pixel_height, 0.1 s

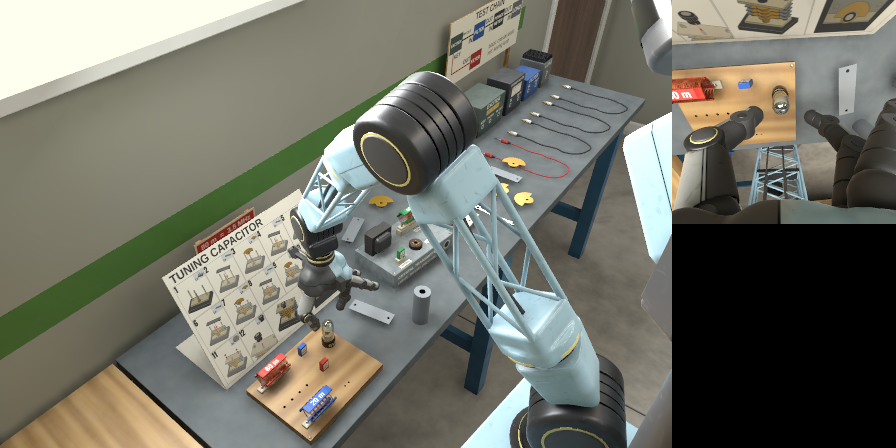R -47 970 886, 4 100 4, 73 -6 68, 55, tips 0 -40 176, 30 125 157, 0 38 178, -30 125 157. Base. Camera 1095, -2 63 78, 100 3 0

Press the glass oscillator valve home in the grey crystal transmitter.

R326313122499501501499t500500500i500501500m500500500r500500499 B500500500
